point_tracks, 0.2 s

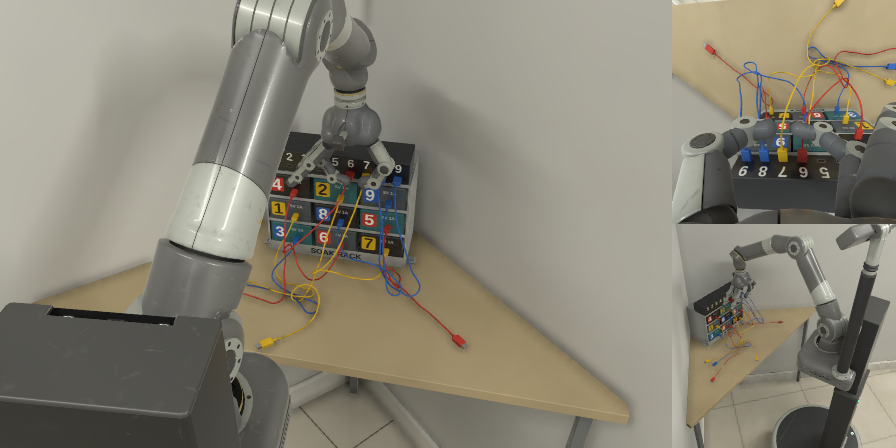R 37 -78 1269, 6 83 55, -95 -13 30, 16, tips 0 -21 158, 30 123 159, 0 19 160, -30 125 157. Base. Camera 955, -1 -81 -59
0: (350.8, 129.1, 1.204)
1: (362.0, 185.2, 1.264)
2: (344.9, 183.1, 1.275)
3: (0.000, -0.021, 0.158)
4: (0.030, 0.123, 0.159)
5: (0.000, 0.019, 0.160)
6: (-0.030, 0.125, 0.157)
base: (0.000, 0.000, 0.000)

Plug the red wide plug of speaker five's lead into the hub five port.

0: (365.5, 137.7, 1.162)
1: (374.9, 196.2, 1.220)
2: (358.5, 191.9, 1.236)
3: (0.000, -0.020, 0.158)
4: (0.030, 0.125, 0.157)
5: (0.000, 0.019, 0.161)
